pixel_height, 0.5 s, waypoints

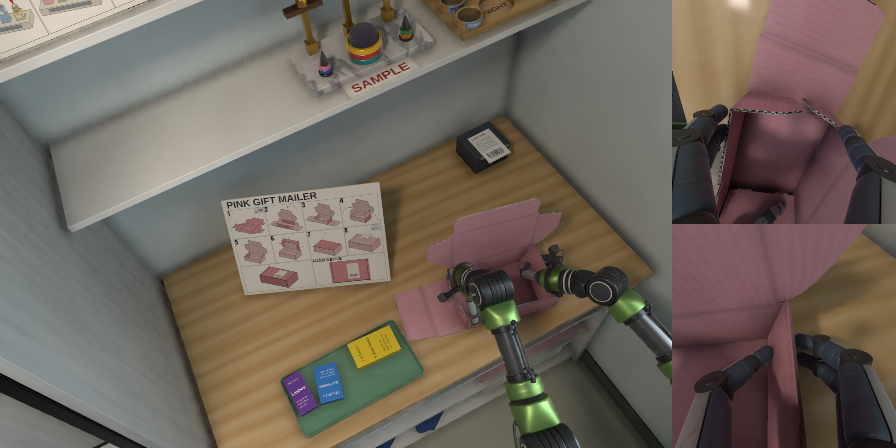R 340 1367 732, -18 67 72, 98 4 21, 21, tips 0 -19 144, 12 18 145, -12 19 145. L 138 1335 628, -4 100 9, -42 -10 90, 121, tips 0 70 144, 12 -68 147, -12 -68 146. Base. Camera 1411, -12 83 55, 99 14 0

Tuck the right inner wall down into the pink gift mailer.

R536263042501500501482t500513495i500488496m500489497 L463299071498500499485t500497501i500501500m500502501 B500500500
